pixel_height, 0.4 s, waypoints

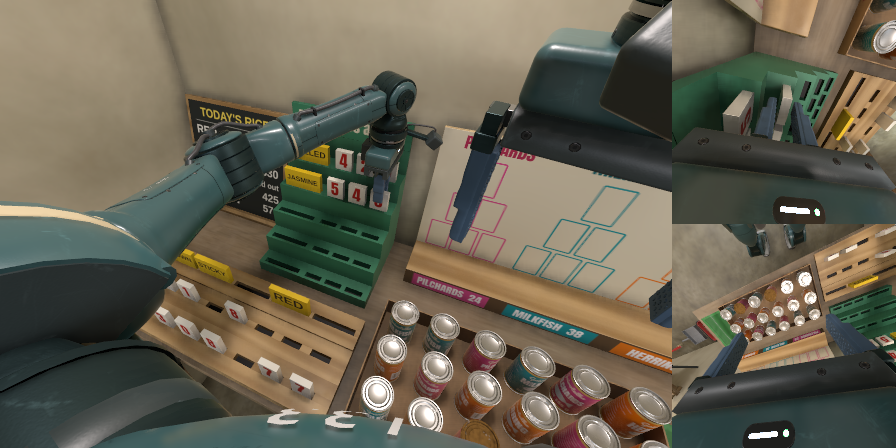R 144 153 133, 0 100 0, -83 0 56, 110. L 96 401 530, 0 100 0, -42 0 -91, 22. Base. Head 34 43. Camera 624, 0 68 73, 100 0 0

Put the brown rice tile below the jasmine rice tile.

R555256471 L366175267500500500506 B500500500 E500500
